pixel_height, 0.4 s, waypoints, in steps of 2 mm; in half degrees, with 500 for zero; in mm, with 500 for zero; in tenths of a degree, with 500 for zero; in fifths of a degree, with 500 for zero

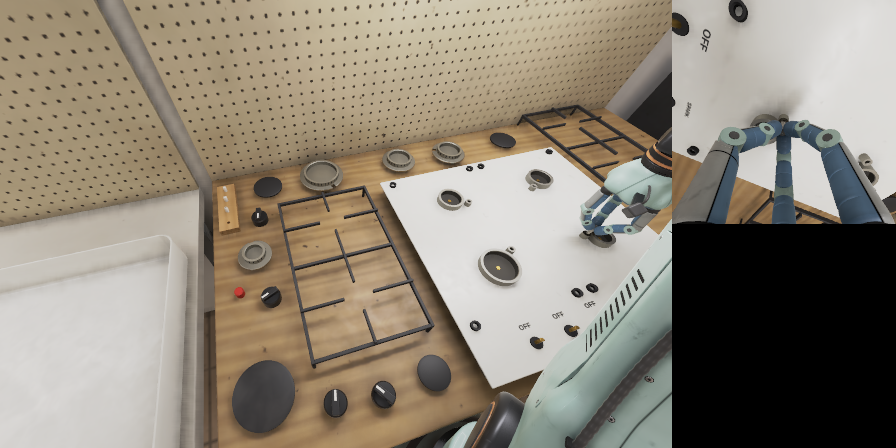R 529 445 338, 2 100 -4, -29 4 96, 2, tips 0 -11 146, 7 4 146, -7 4 146. Base. Head -17 53. Camera 1350, 0 79 61, 100 0 0

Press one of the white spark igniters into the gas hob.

R593226449500500500498t500511494i484490489m516490489 B500500500
